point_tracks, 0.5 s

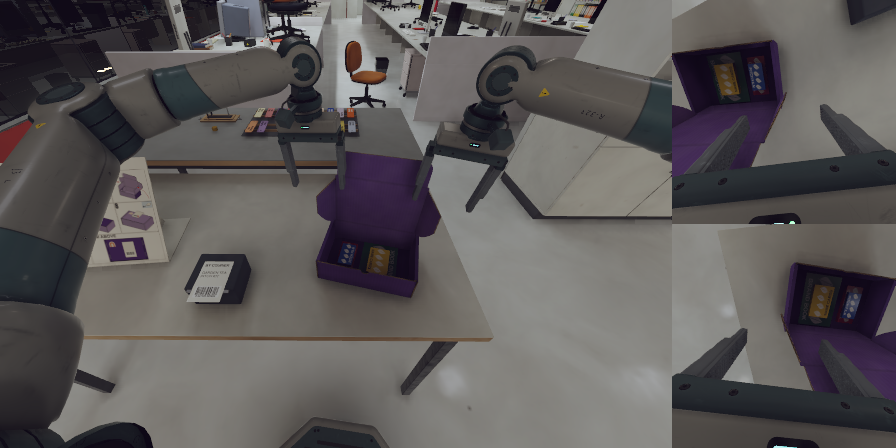R 248 -57 575, -7 68 73, -96 -24 13, 113. L -44 -106 625, 9 70 71, -98 -8 21, 112. Base. Head 7 44. Camera 1381, 0 -71 -70
0: (464.9, 152.9, 0.488)
1: (471.2, 205.0, 0.567)
2: (413.0, 192.3, 0.584)
10: (309.7, 135.7, 0.540)
11: (293.0, 179.7, 0.638)
12: (343.0, 182.1, 0.611)
base: (0.000, 0.000, 0.000)
head: (0.123, 0.774)

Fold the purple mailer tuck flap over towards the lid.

0: (511.4, 148.2, 0.446)
1: (471.9, 203.5, 0.546)
2: (431.4, 164.0, 0.517)
10: (276.2, 124.2, 0.521)
11: (292.8, 178.3, 0.616)
12: (334.8, 152.5, 0.551)
head: (0.126, 0.775)
